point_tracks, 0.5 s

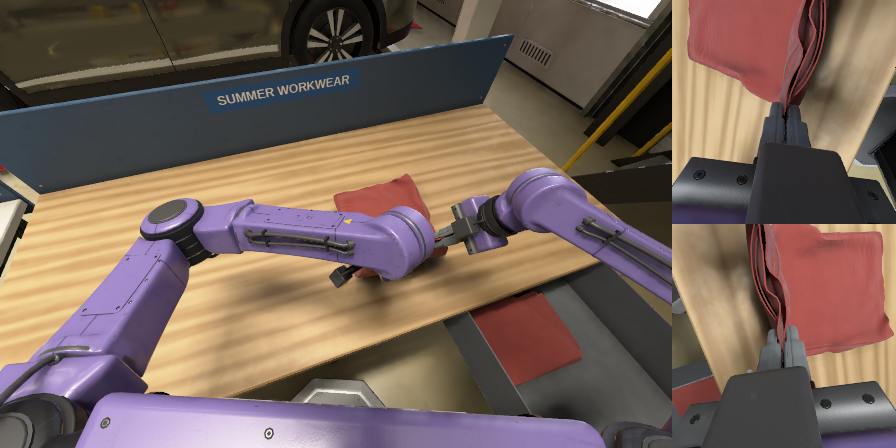R 222 33 570, -37 32 87, -24 -94 25, 7. L 92 64 547, 8 19 98, 33 92 -21, 7. Base. Head 3 54. Camera 1472, 0 -58 -81
0: (488.9, 219.7, 0.466)
1: (441.7, 244.8, 0.567)
2: (437.4, 232.7, 0.573)
10: (386.7, 248.2, 0.429)
11: (382.6, 260.5, 0.544)
12: (377.9, 248.2, 0.550)
base: (0.000, 0.000, 0.000)
head: (0.050, 0.949)

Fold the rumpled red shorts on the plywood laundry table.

0: (461.5, 171.7, 0.494)
1: (422.7, 205.0, 0.595)
2: (418.6, 194.1, 0.602)
10: (363.3, 193.3, 0.460)
11: (365.3, 218.2, 0.572)
12: (360.7, 206.6, 0.579)
